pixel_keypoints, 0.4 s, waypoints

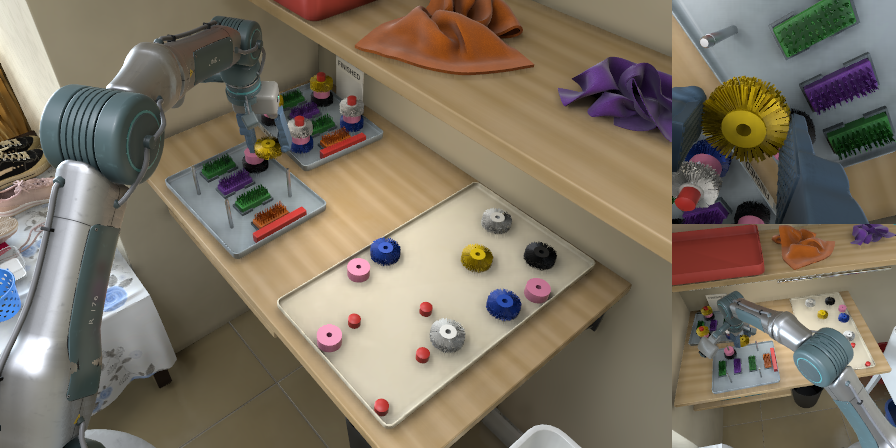R -164 -163 1166, 3 59 81, -100 -5 7, 53. Base. Camera 816, -1 -71 -70

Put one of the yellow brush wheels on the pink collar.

R392288540418355537389353537 B500500500
